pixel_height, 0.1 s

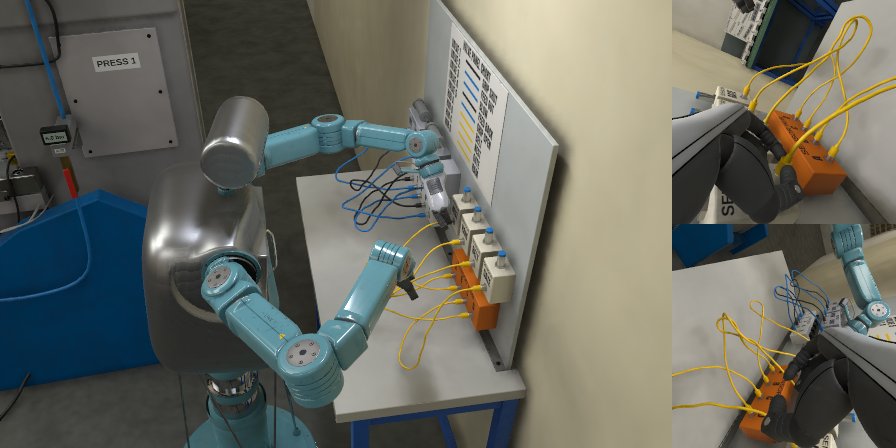R 147 984 1045, 46 88 6, -14 0 99, 12, tips 17 28 106, 18 66 107, 6 43 74. L 262 1038 1338, 35 94 2, -7 0 100, 3, tips 18 -34 106, 18 -58 107, 6 -46 62. Base. Camera 1245, -1 61 79, 100 2 0

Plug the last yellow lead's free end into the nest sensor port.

R412287260t500500500i500500500m499500500 L445224206500500500497t500489495i502511494m500501501
